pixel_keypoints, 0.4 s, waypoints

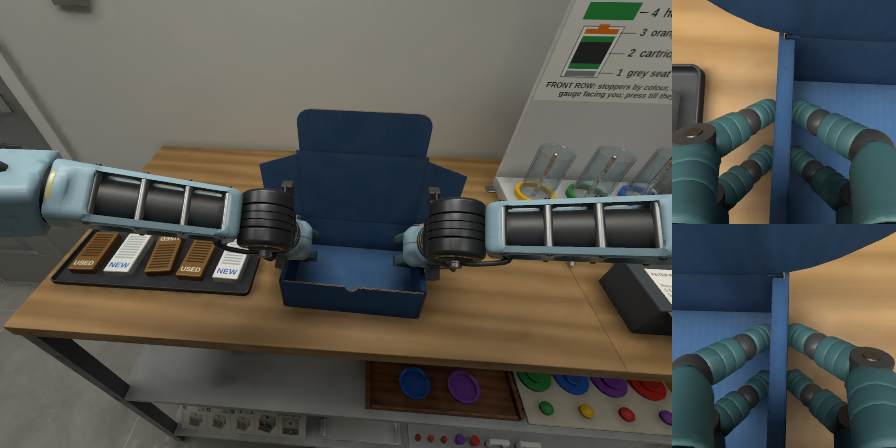R 153 57 594, 5 22 97, 100 5 -6, 4, tips 18 -12 130, 19 8 130, -19 7 131, -19 -13 130. L -78 45 606, 4 22 97, 100 5 -5, 4, tips 18 10 131, 19 -10 131, -19 -12 131, -19 9 130. Base. Camera 1350, 0 -72 -70

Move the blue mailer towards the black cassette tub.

R596527493576541494586542495t500499500i500501500m500501500r500499500 L446514493464532495455531494t500501500i500499500m500499500r500501500 B500500500
